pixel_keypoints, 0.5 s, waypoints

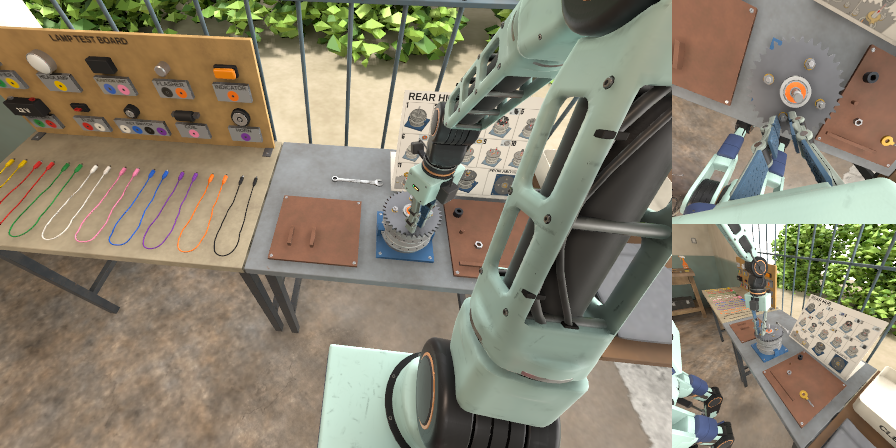R 196 -5 706, 0 58 82, 84 -44 31, 18. Base. Camera 711, 0 -57 -82

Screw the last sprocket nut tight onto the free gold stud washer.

R593446502576503497582488506 B500500500
